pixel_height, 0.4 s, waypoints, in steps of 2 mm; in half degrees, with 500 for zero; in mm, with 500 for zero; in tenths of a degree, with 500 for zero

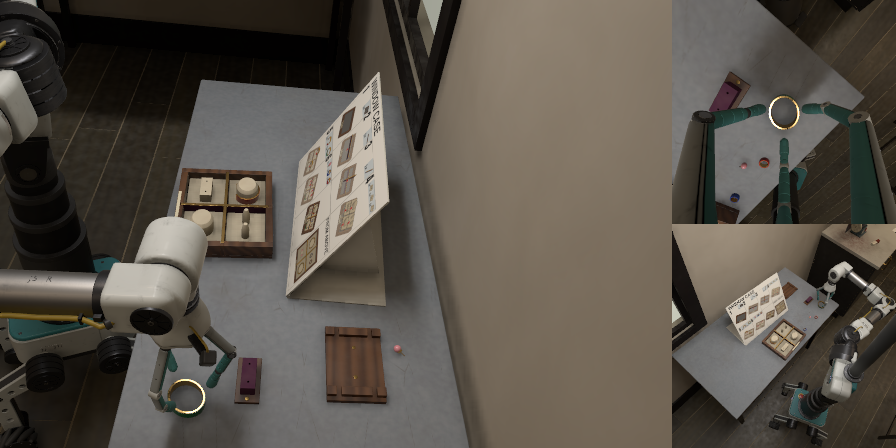R -138 840 506, 0 100 0, -99 0 -15, 63, tips 0 -38 199, 33 19 199, -33 19 199. Base. Camera 1707, 8 68 73, 99 -12 0

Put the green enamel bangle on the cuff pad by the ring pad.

R185392419500500500504t500498500i502501500m498501500 B500500500
